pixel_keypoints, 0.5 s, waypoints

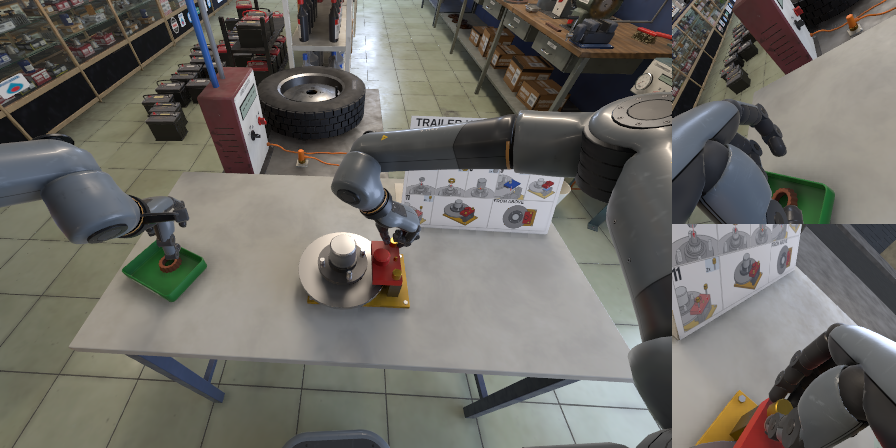R 134 36 650, -1 66 75, 100 -4 6, 10, tips 17 33 123, 25 60 125, 6 61 124, -14 42 57. L -320 29 564, 0 65 76, 29 73 -62, 29, tips 18 -16 108, 27 -78 109, 6 -44 75, -13 -40 66. Head -2 49. Camera 1481, 0 -66 -75

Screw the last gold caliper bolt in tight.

R567467503555518513559526493t503524490i499487495m500488495r500499501 L313456499342536496343506503t500501500i500500500m500500500r500500500
